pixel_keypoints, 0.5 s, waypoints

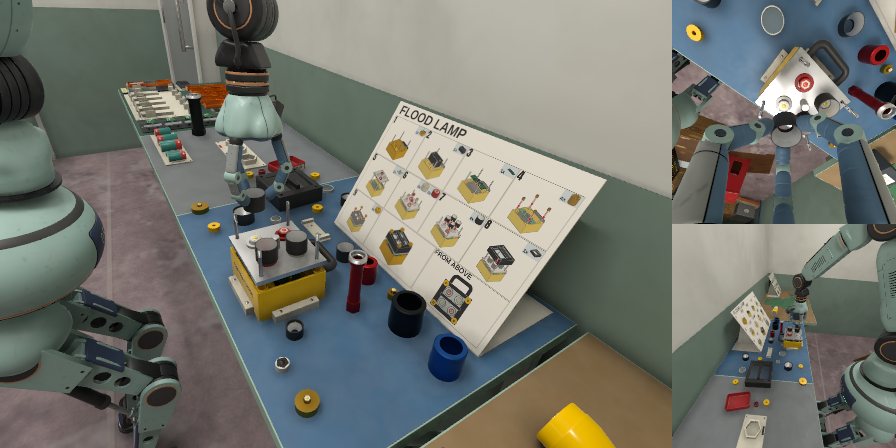R -132 -51 590, -6 90 43, 67 36 -65, 30, tips 0 -21 145, 22 11 146, -20 11 146. Base. Camera 459, 5 -84 -53

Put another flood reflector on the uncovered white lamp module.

R411350507409459498420469514t500506497i488494495m512496495 B500500500
